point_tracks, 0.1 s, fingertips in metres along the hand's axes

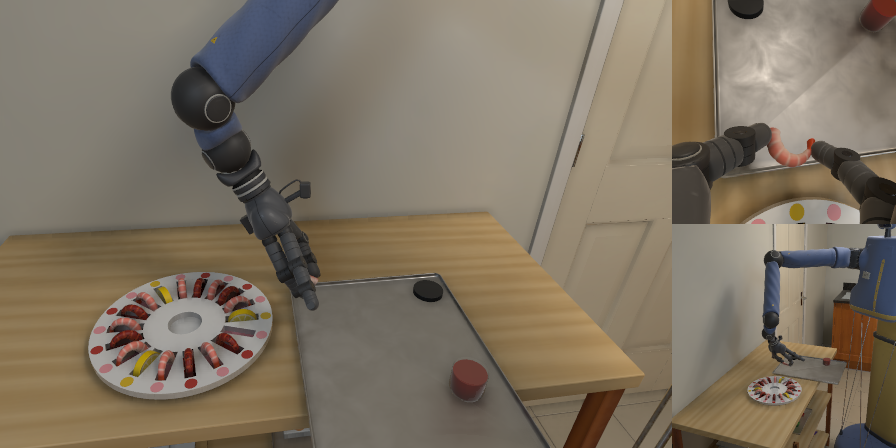R -45 91 808, 50 80 32, 1 37 -93, 82, tips 0 -23 176, 15 124 157, -15 38 179. Base. Camera 567, 3 -87 -49
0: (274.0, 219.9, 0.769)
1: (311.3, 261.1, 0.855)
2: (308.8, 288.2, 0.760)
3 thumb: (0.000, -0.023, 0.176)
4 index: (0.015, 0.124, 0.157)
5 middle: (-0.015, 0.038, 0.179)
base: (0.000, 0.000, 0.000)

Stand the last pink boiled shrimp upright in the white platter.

0: (265.7, 222.1, 0.731)
1: (282.1, 266.2, 0.828)
2: (299.8, 289.4, 0.756)
3 thumb: (0.000, -0.017, 0.174)
4 index: (0.015, 0.127, 0.156)
5 middle: (-0.015, 0.028, 0.177)
